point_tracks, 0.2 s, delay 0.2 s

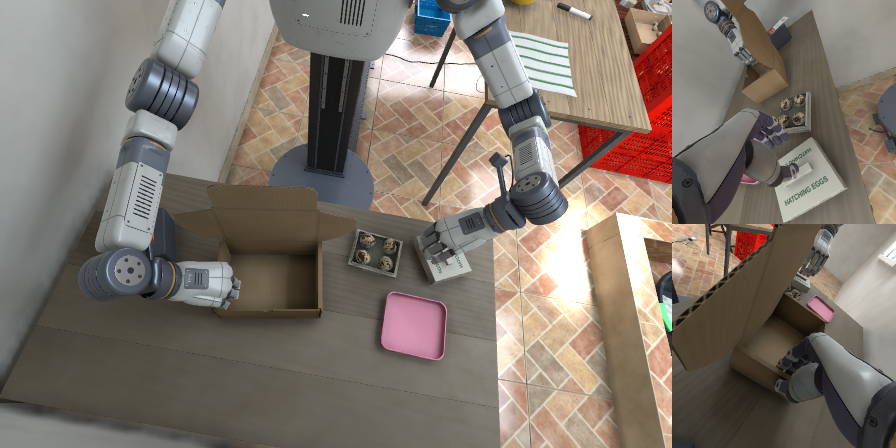R -229 113 714, -10 30 95, 99 -3 11, 4, tips 15 34 125, 23 53 126, 3 53 126, -13 54 120, -27 51 109. L 222 40 785, -13 42 90, 97 -15 21, 39, tips 15 -20 124, 21 -74 126, 4 -74 125, -12 -74 122, -28 -75 109. Base. Camera 1583, 9 -43 -90
0: (204.3, 269.6, 0.601)
1: (212.9, 280.6, 0.713)
2: (225.6, 280.1, 0.716)
3: (0.015, 0.034, 0.125)
4: (0.023, 0.053, 0.126)
5: (0.003, 0.053, 0.126)
6: (-0.013, 0.054, 0.120)
7: (-0.027, 0.051, 0.109)
10: (461.6, 217.4, 0.678)
11: (449.4, 239.1, 0.792)
12: (424.9, 243.5, 0.779)
13: (0.015, -0.020, 0.124)
14: (0.021, -0.074, 0.126)
15: (0.004, -0.074, 0.125)
16: (-0.012, -0.074, 0.122)
17: (-0.028, -0.075, 0.109)
base: (0.000, 0.000, 0.000)

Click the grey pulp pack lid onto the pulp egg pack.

0: (204.3, 269.7, 0.601)
1: (214.0, 280.7, 0.714)
2: (224.4, 280.2, 0.716)
3: (0.019, 0.056, 0.117)
4: (0.020, 0.038, 0.119)
5: (0.004, 0.049, 0.123)
7: (-0.026, 0.049, 0.108)
10: (476.7, 227.6, 0.674)
11: (458.6, 241.3, 0.792)
12: (439.1, 246.7, 0.782)
13: (0.015, -0.025, 0.124)
14: (0.021, -0.069, 0.125)
15: (0.004, -0.071, 0.125)
16: (-0.012, -0.072, 0.122)
17: (-0.028, -0.074, 0.109)
